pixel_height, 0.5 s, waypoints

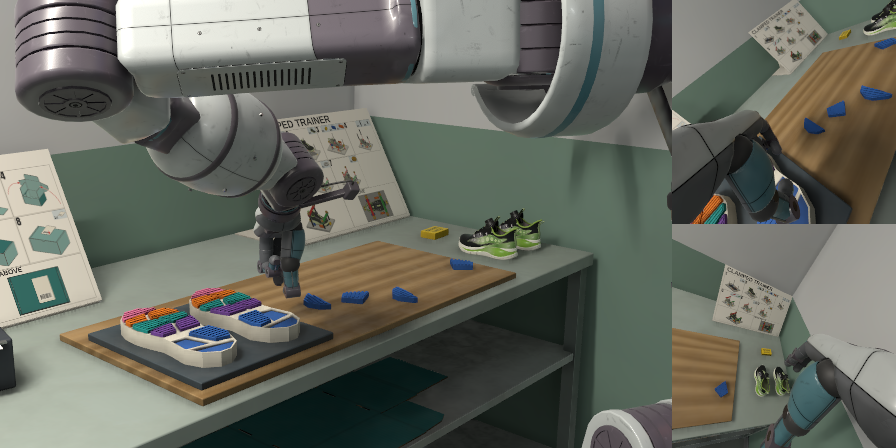R 388 205 1726, 0 100 0, -31 0 95, 119, tips 21 -14 152, 30 130 154, 6 130 155. L -86 463 1405, 1 100 -1, 33 -1 -94, 28, tips 24 -25 133, 25 -91 135, 9 -55 92. Base. Camera 539, 0 24 97, 100 0 0

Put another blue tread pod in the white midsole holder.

R539110333500500500500 L327278069499424501500t500500500i500500500m500500500 B500500500
